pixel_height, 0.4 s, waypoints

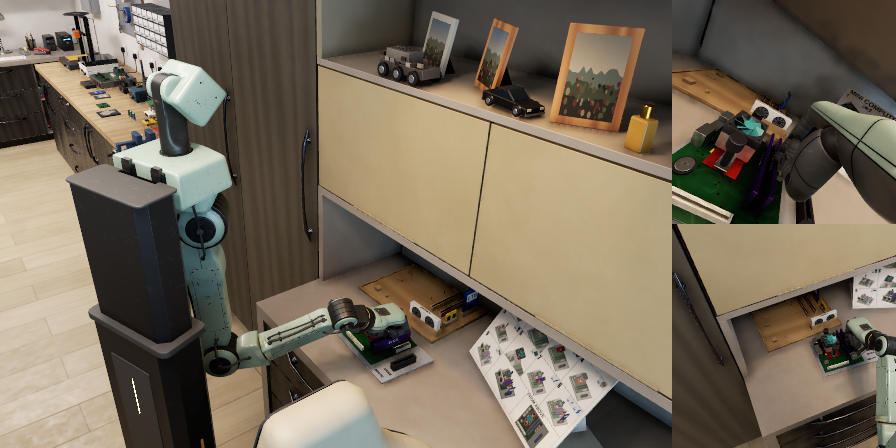R 174 1079 1313, 26 94 24, 83 -34 45, 0, tips 27 53 97, 23 58 149, 8 52 89, -14 49 80. Base. Camera 1148, 0 47 88, 100 -1 0

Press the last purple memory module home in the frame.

R391340045500500502500t500500500i500499500m500500500r500499501 B500500500
